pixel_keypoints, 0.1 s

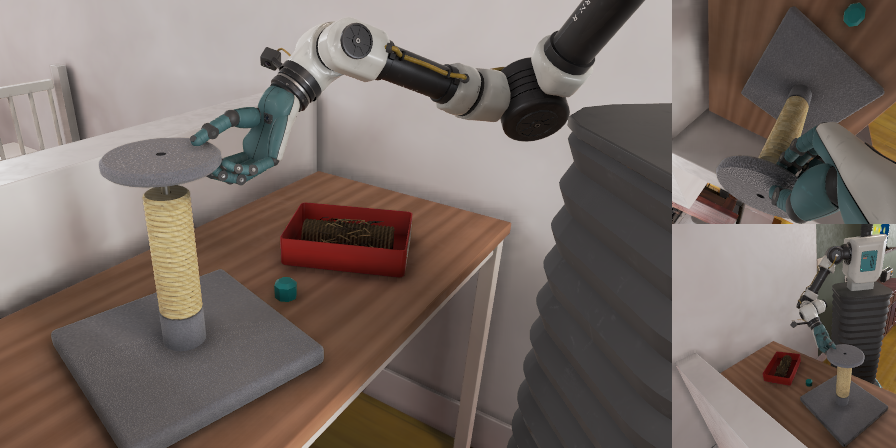R -175 -97 728, -77 28 -57, 0 90 44, 12, tips 15 34 124, 21 61 125, 4 61 125, -12 62 121, -28 57 109. Base. Camera 536, 1 -90 -44

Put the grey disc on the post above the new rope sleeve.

R442366502365381505366403498t501517494i500489496m500495498r500500500l500500500 B500500500
